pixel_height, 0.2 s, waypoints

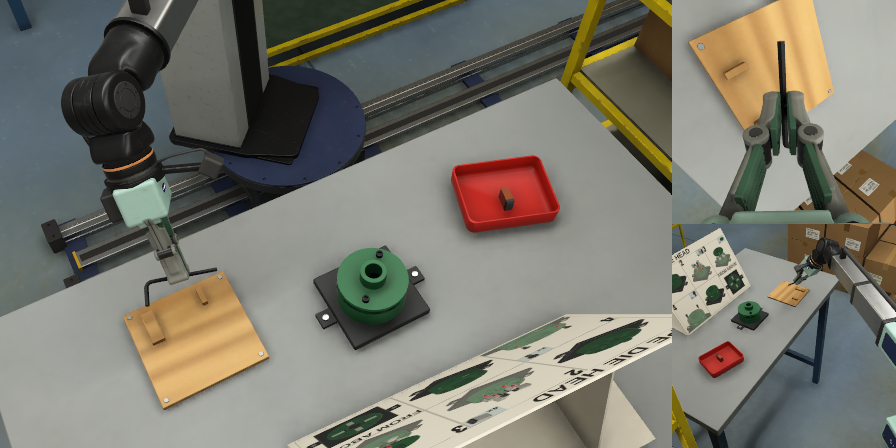R -199 842 503, 28 84 -47, 12 -51 -85, 4. Base. Camera 944, 1 83 56, 100 -1 0

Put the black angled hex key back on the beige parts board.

R165284065495473513496 B500500500
